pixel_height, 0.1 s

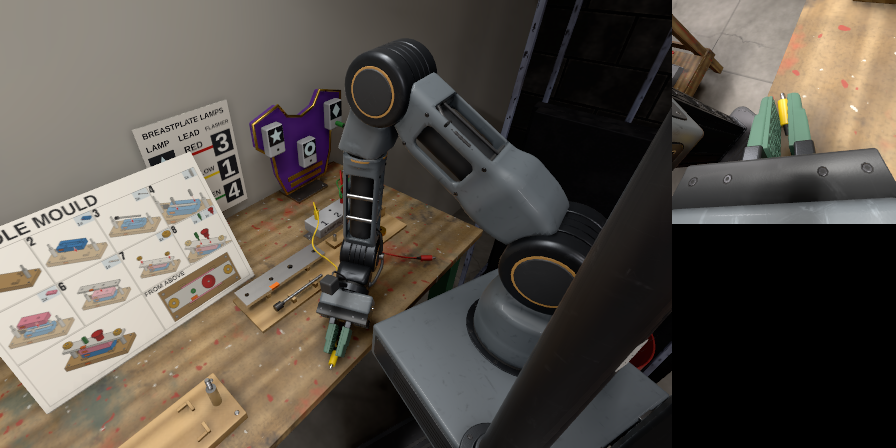R -14 595 373, -28 49 -82, -95 0 32, 11. Base. Camera 618, -1 63 78, 100 2 0

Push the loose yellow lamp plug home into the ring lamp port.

R333340040501507499489 B500500500
